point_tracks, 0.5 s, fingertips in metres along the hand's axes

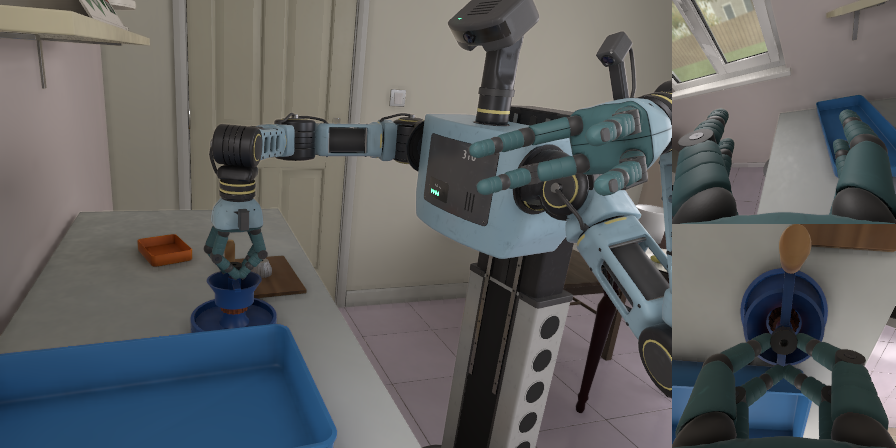R -176 81 875, -7 95 31, 91 -7 41, 19, tips 19 -18 130, 19 18 131, -19 5 126, -19 -6 126. L 173 -52 422, -89 29 -36, -39 -6 92, 112, tips 19 66 131, 19 -66 131, -19 -66 131, -19 66 131. Base. Camera 495, 7 -95 -31
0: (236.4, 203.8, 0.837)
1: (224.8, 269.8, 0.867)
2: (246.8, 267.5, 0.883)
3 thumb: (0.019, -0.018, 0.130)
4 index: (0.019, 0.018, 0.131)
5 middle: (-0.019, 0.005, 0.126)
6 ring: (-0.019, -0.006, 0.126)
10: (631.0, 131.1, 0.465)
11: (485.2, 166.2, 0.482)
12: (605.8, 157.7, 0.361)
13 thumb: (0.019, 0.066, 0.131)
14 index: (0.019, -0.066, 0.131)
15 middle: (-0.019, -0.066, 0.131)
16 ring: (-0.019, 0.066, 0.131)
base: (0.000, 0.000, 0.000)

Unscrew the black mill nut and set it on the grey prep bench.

0: (240.0, 203.5, 0.842)
1: (233.9, 269.8, 0.871)
2: (245.3, 266.5, 0.887)
3 thumb: (0.019, 0.002, 0.121)
4 index: (0.019, -0.013, 0.114)
5 middle: (-0.019, -0.012, 0.116)
6 ring: (-0.019, 0.010, 0.116)
10: (630.4, 130.8, 0.465)
11: (484.8, 165.9, 0.483)
12: (605.2, 157.2, 0.362)
